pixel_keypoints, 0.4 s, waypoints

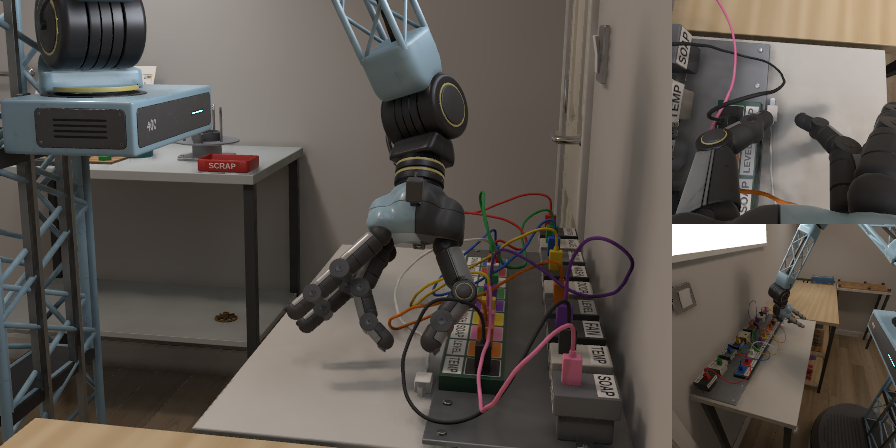R 81 122 974, -10 94 -34, -98 -4 18, 29, tips 0 -27 175, 30 124 158, 0 25 178, -30 123 158. Base. Camera 394, 0 -97 -22

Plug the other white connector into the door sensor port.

R588515500606666498558662499t500500500i500501500m500500500r500502499 B500500500
